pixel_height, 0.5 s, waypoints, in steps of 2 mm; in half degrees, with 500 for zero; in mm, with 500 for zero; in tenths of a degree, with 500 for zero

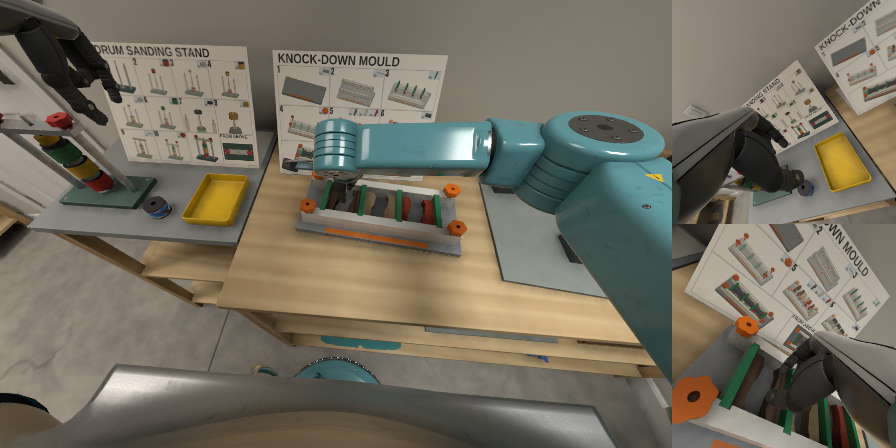R 26 398 368, 0 100 0, 37 0 93, 16, tips 15 25 124, 16 69 126, 6 43 74. L -335 168 328, 0 100 1, 18 1 -98, 26, tips 15 -18 124, 15 -76 125, 6 -43 74. Base. Camera 1293, 0 82 57, 100 0 0

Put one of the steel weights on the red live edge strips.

R350186455500499500504t500496500i500504500m500500500 L104103563500500500499t500500500i499500500m500500499 B500500500
